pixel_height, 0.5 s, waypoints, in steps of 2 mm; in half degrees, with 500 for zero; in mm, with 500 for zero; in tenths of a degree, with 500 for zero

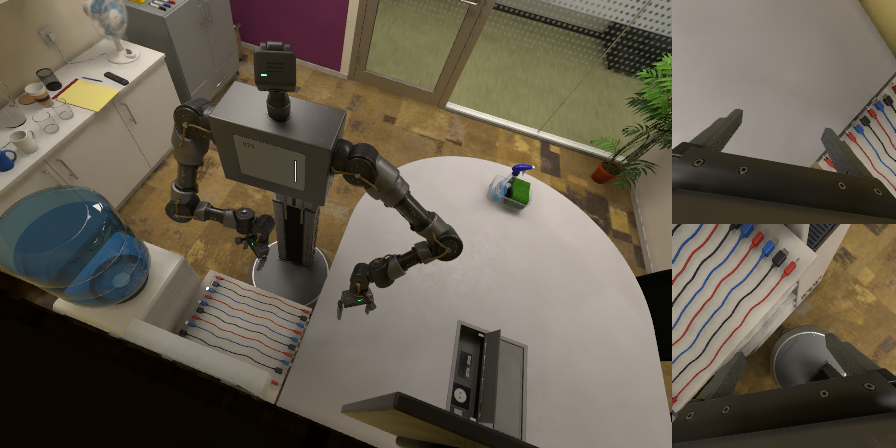R -225 1273 586, -29 93 -21, -59 0 81, 110. L 204 1247 351, -1 92 -40, -96 -12 -25, 110. Base. Camera 2128, 9 85 52, 99 -11 0

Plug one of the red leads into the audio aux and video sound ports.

R251256428500499500500 L353312440 B506500463
